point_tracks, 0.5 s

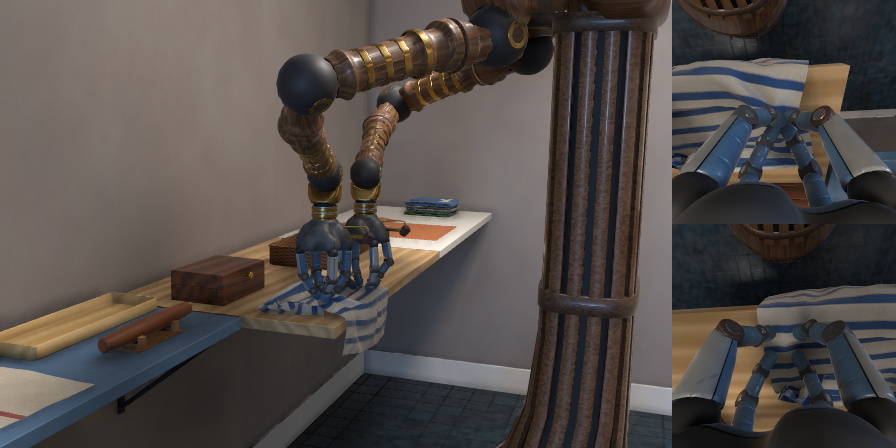R 73 150 2079, -1 99 16, -93 5 -35, 40, tips 0 -29 179, 30 0 179, 0 30 179, -30 0 179. L -29 164 1855, -2 99 16, 35 15 -92, 6, tips 0 12 177, 8 2 172, 3 -14 175, -6 -5 177. Base. Camera 494, 1 -99 -16
0: (363.8, 235.3, 2.060)
1: (373.6, 280.0, 2.089)
2: (352.3, 281.7, 2.068)
3: (0.000, -0.029, 0.179)
4: (0.030, 0.000, 0.179)
5: (0.000, 0.030, 0.179)
6: (-0.030, 0.000, 0.179)
10: (323.1, 242.9, 1.836)
11: (324.4, 295.2, 1.842)
12: (320.5, 292.6, 1.867)
13: (0.000, 0.012, 0.177)
14: (0.008, 0.002, 0.172)
15: (0.003, -0.014, 0.175)
16: (-0.006, -0.005, 0.177)
base: (0.000, 0.000, 0.000)

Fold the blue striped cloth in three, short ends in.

0: (363.9, 237.5, 2.061)
1: (372.2, 282.3, 2.089)
2: (353.8, 283.7, 2.071)
3: (0.000, -0.025, 0.178)
4: (0.024, 0.000, 0.179)
5: (0.000, 0.026, 0.179)
6: (-0.025, 0.000, 0.179)
10: (323.1, 242.9, 1.836)
11: (323.9, 294.9, 1.845)
12: (321.0, 292.9, 1.864)
13: (0.000, -0.014, 0.159)
14: (-0.018, 0.000, 0.153)
15: (0.000, 0.018, 0.151)
16: (0.028, 0.000, 0.147)
